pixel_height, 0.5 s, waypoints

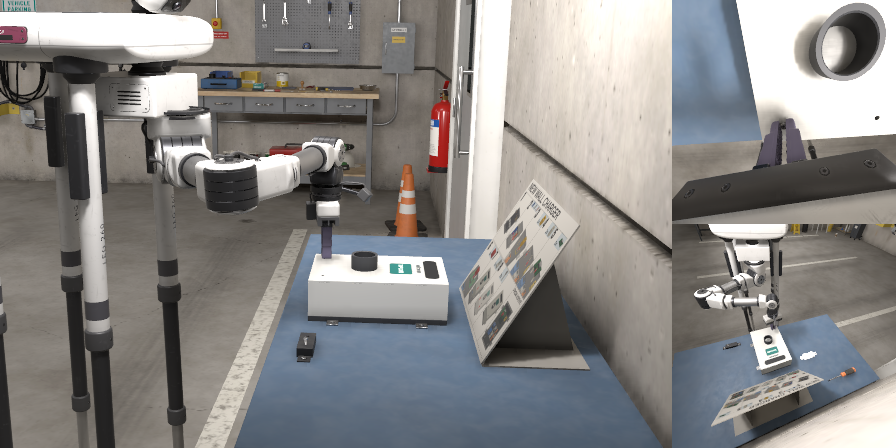R -14 482 1664, 1 100 1, 9 1 -100, 8. Base. Camera 584, 0 24 97, 100 -1 0

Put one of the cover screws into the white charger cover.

R326252099500619502492 B500500500
